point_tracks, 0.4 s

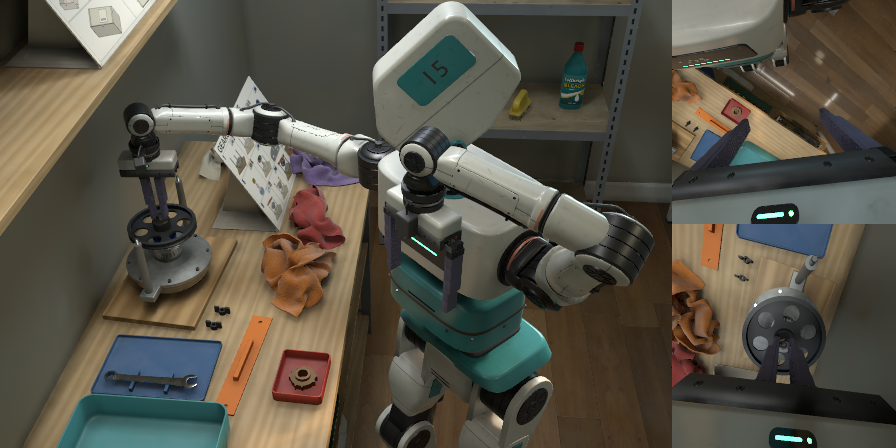R -430 -27 1898, 4 80 61, -100 -1 7, 16. L 143 97 1319, 4 79 61, 60 47 -65, 128. Base. Camera 1330, -4 -79 -61
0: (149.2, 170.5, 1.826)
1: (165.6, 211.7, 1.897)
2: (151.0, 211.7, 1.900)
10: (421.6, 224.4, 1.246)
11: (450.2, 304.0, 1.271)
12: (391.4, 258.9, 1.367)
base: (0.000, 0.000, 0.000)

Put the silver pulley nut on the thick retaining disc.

0: (149.2, 170.5, 1.826)
1: (167.6, 212.2, 1.895)
2: (149.0, 211.2, 1.901)
10: (421.6, 224.3, 1.246)
11: (450.2, 304.0, 1.271)
12: (391.4, 258.9, 1.367)
